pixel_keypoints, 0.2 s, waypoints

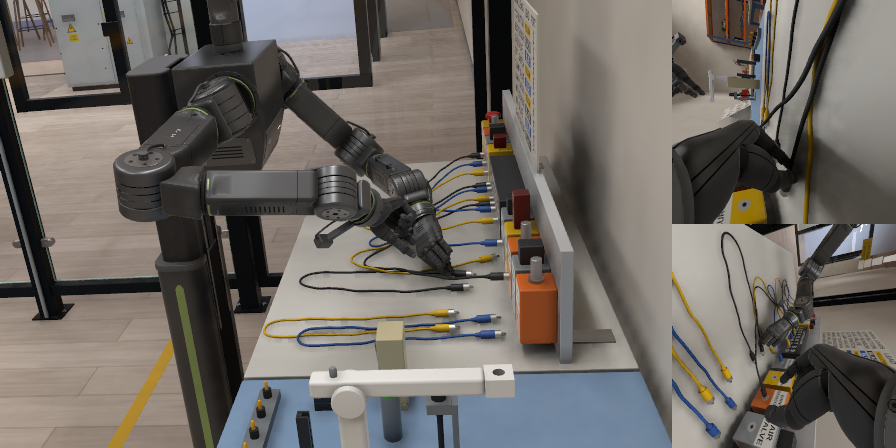R 126 37 1339, 72 66 22, 10 -42 90, 20, tips 13 17 105, 13 62 106, 5 37 62, -8 34 55, -18 32 50. L 227 96 1591, 67 74 4, 34 -36 87, 0, tips 12 -30 105, 13 -47 106, 5 -37 62, -8 -34 56, -18 -33 50. Base. Camera 721, -10 -92 -38

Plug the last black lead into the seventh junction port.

R523460500572538502573524498t500499500i500500500m500500500l500500500 L571505500613567502609575499t502485494i503517493m500500497r500500497l500500498 B500500500
